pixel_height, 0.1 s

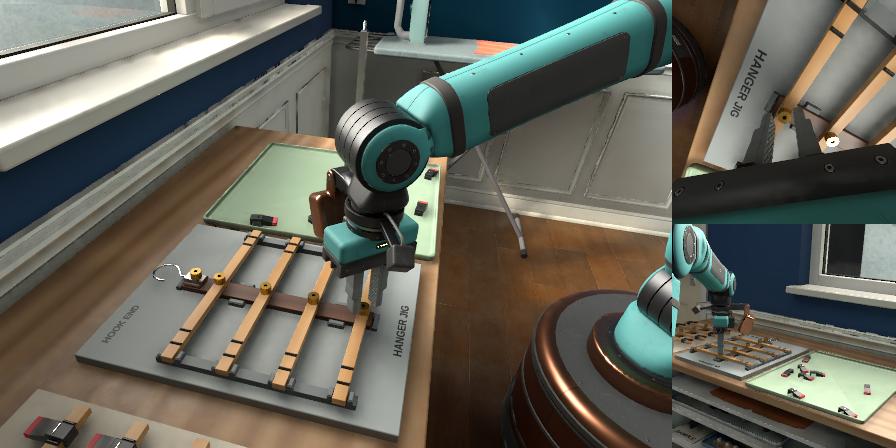R 57 411 444, 0 100 0, -87 0 -48, 24. Base. Camera 467, 2 55 84, 100 -4 0

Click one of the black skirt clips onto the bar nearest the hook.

R363271078500509500538
